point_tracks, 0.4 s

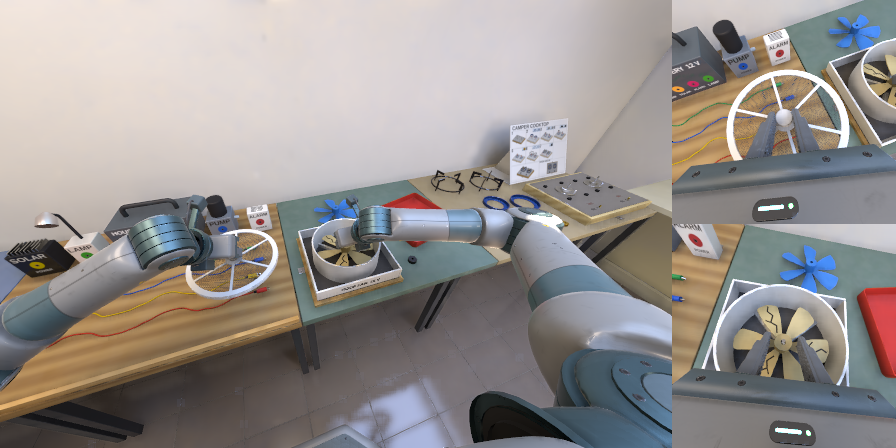R 36 62 751, -20 24 95, 94 -21 25, 50. L -284 78 604, -6 19 98, 100 -6 7, 31. Camera 609, 0 -76 -65
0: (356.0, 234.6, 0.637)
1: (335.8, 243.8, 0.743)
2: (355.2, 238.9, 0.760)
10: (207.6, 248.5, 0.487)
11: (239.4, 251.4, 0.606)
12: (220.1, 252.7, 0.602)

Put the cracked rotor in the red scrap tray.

0: (355.4, 238.1, 0.650)
1: (335.7, 246.6, 0.755)
2: (354.7, 241.8, 0.772)
10: (207.4, 248.5, 0.486)
11: (237.4, 251.5, 0.605)
12: (222.0, 252.6, 0.602)
